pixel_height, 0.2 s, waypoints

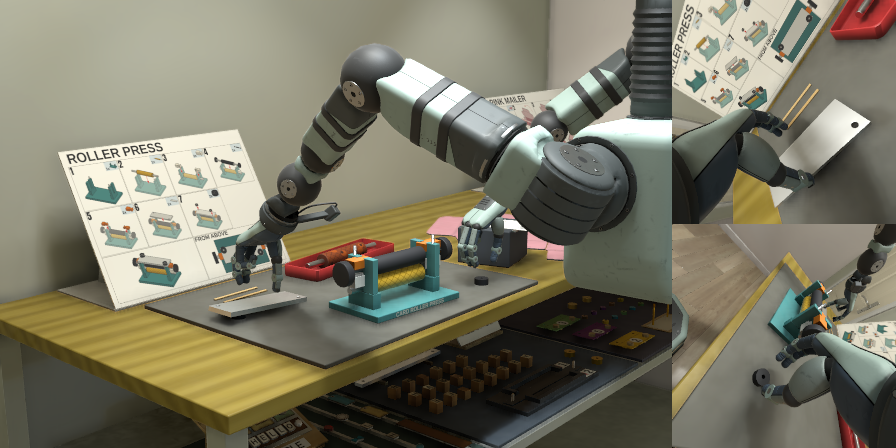R 262 437 1656, -1 100 0, -85 -1 -52, 36, tips 12 15 104, 20 63 105, 6 64 106, -9 34 55. L -137 435 1520, -5 100 -7, 75 -1 -66, 67, tips 12 0 104, 20 -79 105, 5 -79 105, -8 -34 55. Base. Camera 493, 0 22 98, 100 2 0

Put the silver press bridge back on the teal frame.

R482258055500500500501t500500500i500500500m500500500r500500499 L259286049501501500501t500500500m500500500r500500500 B500500500
